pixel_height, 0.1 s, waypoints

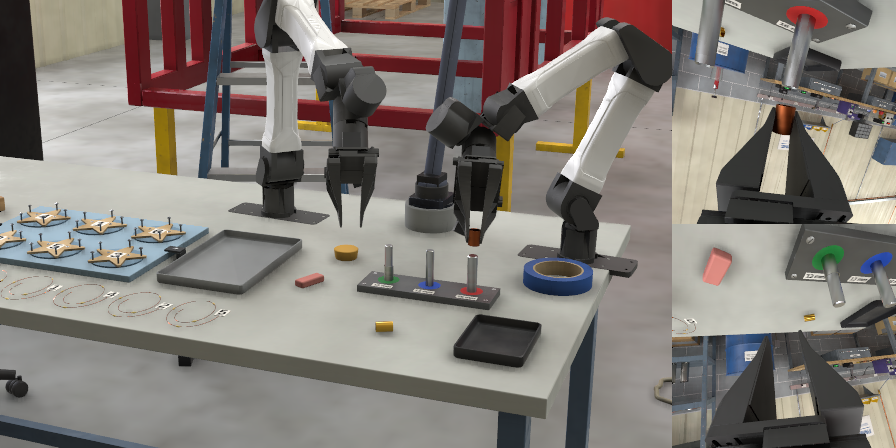R 22 557 1733, 1 76 -65, 100 1 2, 29. L 215 565 1671, -12 39 -91, 99 6 -10, 18. Camera 667, 0 31 95, 100 0 0

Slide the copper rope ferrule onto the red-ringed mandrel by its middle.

R350219109499500500500 L474235101497500500498
